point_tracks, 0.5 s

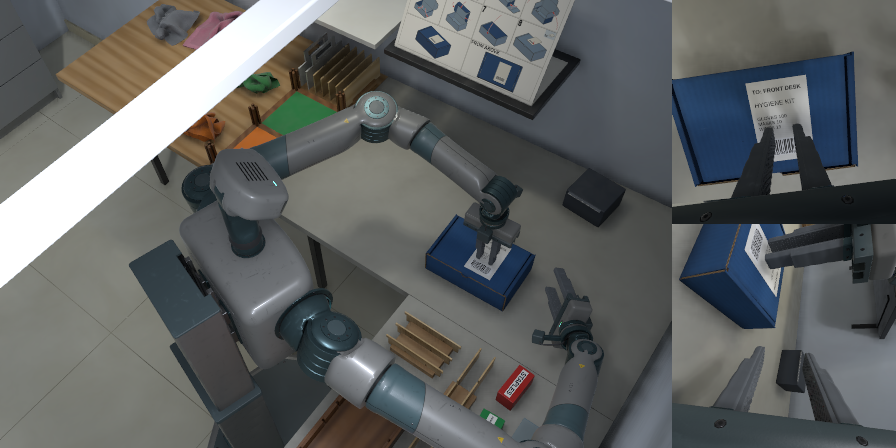R 536 142 1651, 3 -57 82, 17 -81 -57, 50. L 390 84 1754, 9 58 81, 80 45 -40, 24. Base. Camera 1598, -8 -58 -81
0: (566.7, 314.8, 1.553)
1: (549.4, 292.0, 1.671)
2: (559.5, 270.2, 1.631)
10: (490.0, 228.9, 1.657)
11: (492.9, 259.3, 1.745)
12: (477.8, 251.4, 1.763)
base: (0.000, 0.000, 0.000)

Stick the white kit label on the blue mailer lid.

0: (567.3, 314.8, 1.551)
1: (550.1, 292.2, 1.669)
2: (560.2, 270.3, 1.630)
10: (484.2, 237.7, 1.651)
11: (487.4, 267.9, 1.740)
12: (472.4, 259.8, 1.758)
